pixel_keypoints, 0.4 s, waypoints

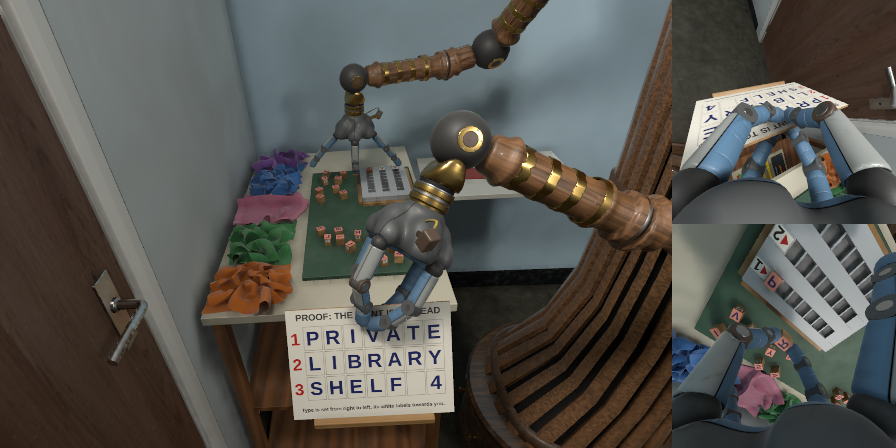R 64 -189 1371, 5 81 58, -5 58 -81, 19, tips 0 -19 179, 137 0 165, 0 19 179, -139 0 163. L 49 136 612, -44 89 11, -66 -24 -71, 4, tips 0 11 175, 11 0 175, -1 -12 176, -11 -1 175. Base. Camera 1484, -8 -83 -55

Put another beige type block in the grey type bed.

R526356503528403501522408514t500502499i499500501m500496498r503500502 L569528500528636502536637497t496478484i467482471m514537467r534512472 B500500500
